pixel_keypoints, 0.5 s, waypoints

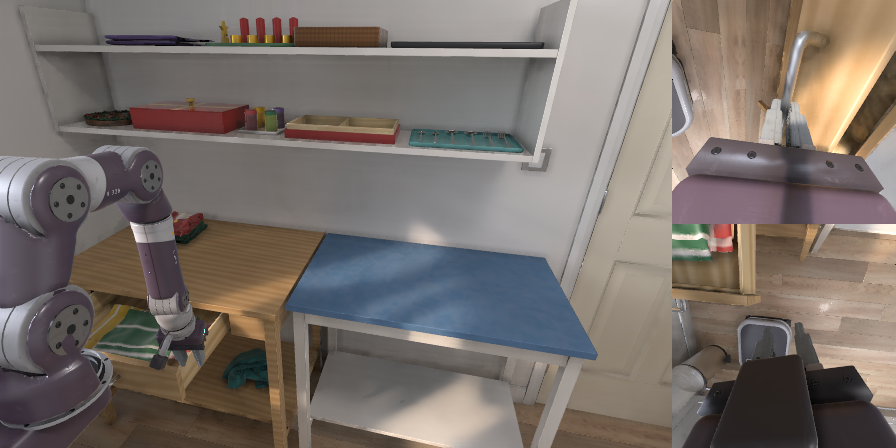R -345 324 889, -3 78 63, 100 0 5, 31. L -685 428 1014, 13 51 85, 20 -86 48, 12. Base. Camera 1537, 1 -91 -42

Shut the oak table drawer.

R345655501 L275656671304652658302661669 B500500500
